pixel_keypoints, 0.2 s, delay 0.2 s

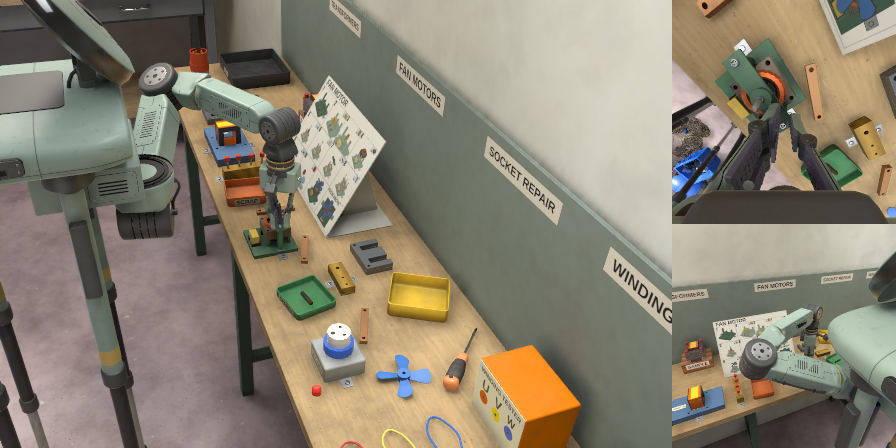R -129 -11 1640, -3 81 58, 97 17 -18, 13. Base. Camera 1037, 3 -81 -58

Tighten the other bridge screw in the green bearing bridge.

R441427499435496491449487508 B500500500
